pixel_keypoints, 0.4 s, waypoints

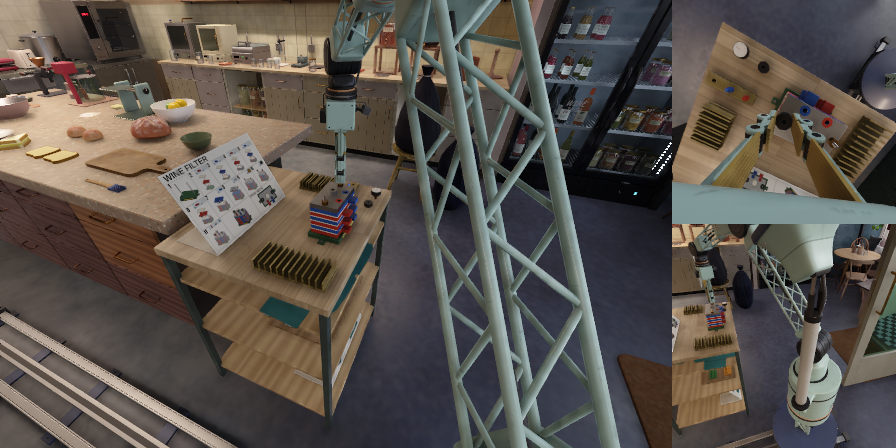R 15 -168 954, 0 80 60, -5 60 -80, 30. Base. Head -16 37. Camera 1465, 0 -80 -60

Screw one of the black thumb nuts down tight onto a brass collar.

R504371501508420493499427509 B500500500 E501500
